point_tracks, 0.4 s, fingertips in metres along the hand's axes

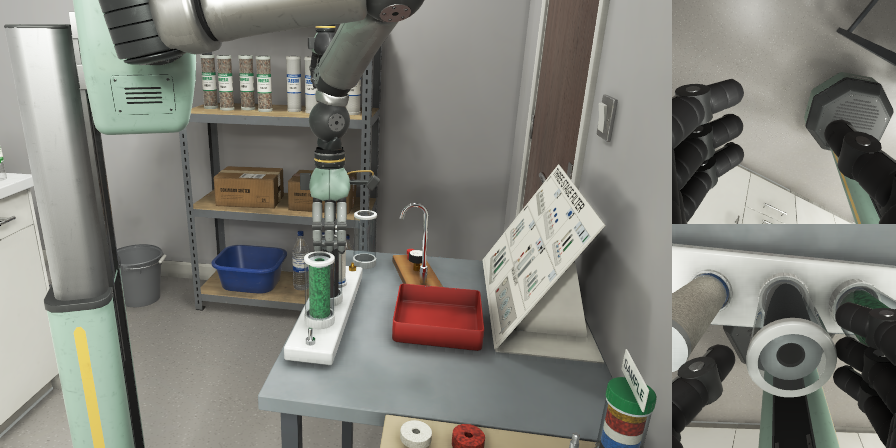R -11 28 1104, 0 95 31, -2 31 -95, 63, tips 0 -41 145, 23 40 147, 0 40 147, -23 40 147. L -30 -425 1667, 0 94 33, 35 31 -88, 52, tips 0 36 145, 23 -33 147, 0 -34 146, -23 -34 146. Base. Camera 1429, 0 -94 -34
0: (328.9, 178.4, 1.067)
1: (329.8, 230.2, 1.144)
2: (328.7, 244.0, 1.065)
3 thumb: (0.000, -0.041, 0.145)
4 index: (0.023, 0.040, 0.147)
5 middle: (0.000, 0.040, 0.147)
6 ring: (-0.023, 0.040, 0.147)
10: (324.6, 40.7, 1.627)
11: (329.1, 83.5, 1.636)
12: (321.1, 81.5, 1.699)
13 thumb: (0.000, 0.036, 0.145)
14 index: (0.023, -0.033, 0.147)
15 middle: (0.000, -0.034, 0.146)
16 ring: (-0.023, -0.034, 0.146)
base: (0.000, 0.000, 0.000)

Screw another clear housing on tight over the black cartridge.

0: (329.3, 178.6, 1.067)
1: (329.9, 230.8, 1.141)
2: (329.0, 243.8, 1.066)
3 thumb: (0.000, -0.037, 0.145)
4 index: (0.023, 0.036, 0.147)
5 middle: (0.000, 0.037, 0.147)
6 ring: (-0.023, 0.037, 0.147)
10: (324.6, 40.6, 1.627)
11: (329.1, 83.4, 1.635)
12: (321.0, 81.4, 1.699)
14 index: (0.023, -0.034, 0.147)
16 ring: (-0.023, -0.033, 0.147)
